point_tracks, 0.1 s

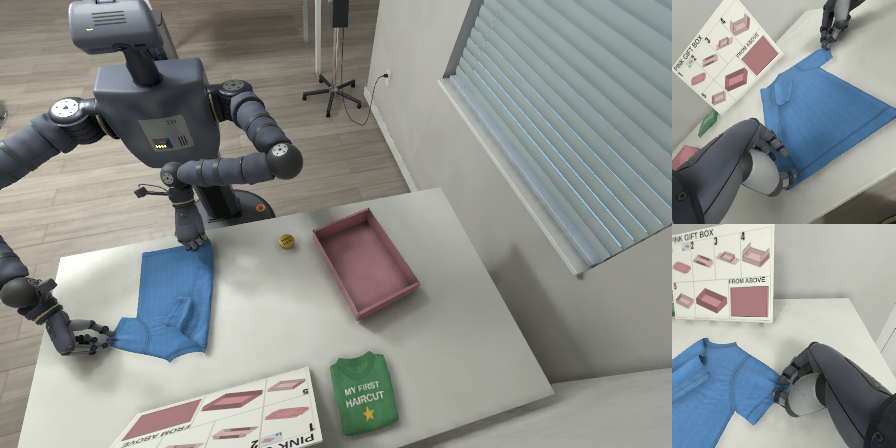R -609 307 817, 63 32 71, 19 82 -54, 0, tips 18 36 123, 16 57 125, 7 44 73, -9 41 65, -21 39 59. L -436 60 946, -1 53 85, -20 -83 52, 10, tips 15 -29 124, 15 -64 125, 7 -43 74, -10 -40 66, -22 -39 59. Base. Camera 1677, 5 -53 -85
0: (49.3, 335.2, 0.732)
1: (108.0, 334.1, 0.822)
2: (106.4, 341.7, 0.812)
3: (0.018, 0.036, 0.123)
4: (0.016, 0.057, 0.125)
5: (0.007, 0.044, 0.073)
6: (-0.009, 0.041, 0.065)
7: (-0.021, 0.039, 0.059)
10: (177.8, 221.5, 0.844)
11: (194.5, 238.2, 0.954)
12: (194.2, 246.6, 0.938)
13: (0.015, -0.029, 0.124)
14: (0.015, -0.064, 0.125)
15: (0.007, -0.043, 0.074)
16: (-0.010, -0.040, 0.066)
17: (-0.022, -0.039, 0.059)
base: (0.000, 0.000, 0.000)

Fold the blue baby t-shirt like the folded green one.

0: (50.6, 335.5, 0.735)
1: (109.0, 334.0, 0.826)
2: (107.3, 342.3, 0.815)
3: (0.015, 0.034, 0.124)
4: (0.015, 0.057, 0.125)
6: (-0.010, 0.041, 0.064)
10: (175.7, 220.0, 0.831)
11: (193.0, 237.1, 0.940)
12: (192.4, 245.6, 0.924)
13: (0.014, -0.029, 0.124)
16: (-0.010, -0.041, 0.066)
17: (-0.021, -0.040, 0.059)
